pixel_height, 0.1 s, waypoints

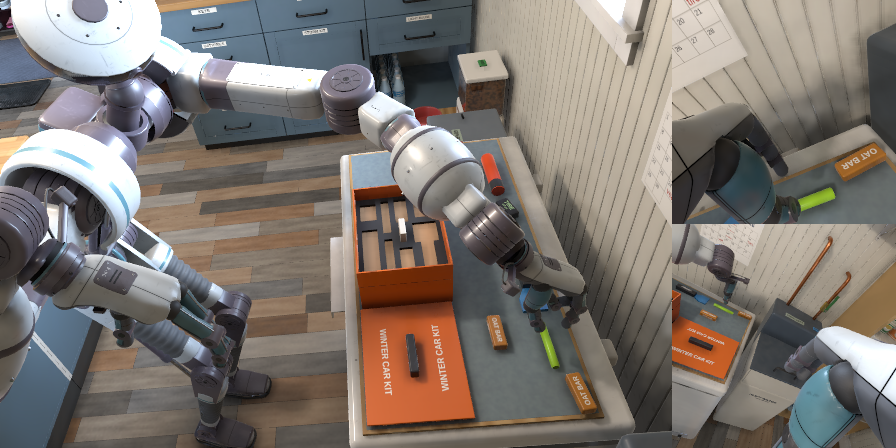R -299 601 427, 0 100 -1, 98 0 -19, 119, tips 21 -14 152, 30 130 154, 6 130 155. L 298 926 636, 2 99 -14, -99 1 -10, 16, tips 21 -33 153, 23 -83 155, 9 -54 93. Base. Camera 1018, -9 69 72, 99 13 0

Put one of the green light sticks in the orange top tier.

R171341418501500500500t500500500i500500500 L550332054500500500499t500500500i500500500m500500500 B500500500
